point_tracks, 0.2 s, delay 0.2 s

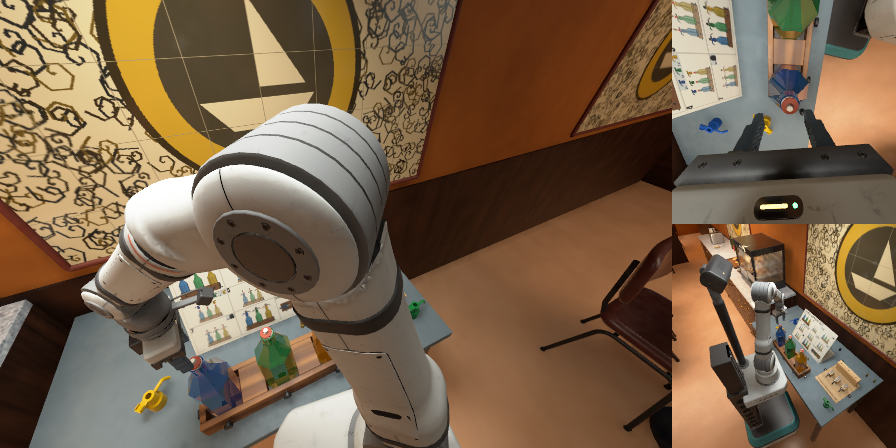R -312 263 508, -1 76 65, 54 55 -64, 54. Base. Camera 1578, 0 -76 -65
0: (155.7, 322.3, 0.430)
1: (180.2, 336.3, 0.531)
2: (185.6, 368.0, 0.485)
base: (0.000, 0.000, 0.000)

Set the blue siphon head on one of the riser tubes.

0: (134.2, 302.9, 0.439)
1: (151.1, 328.3, 0.527)
2: (176.1, 342.7, 0.504)
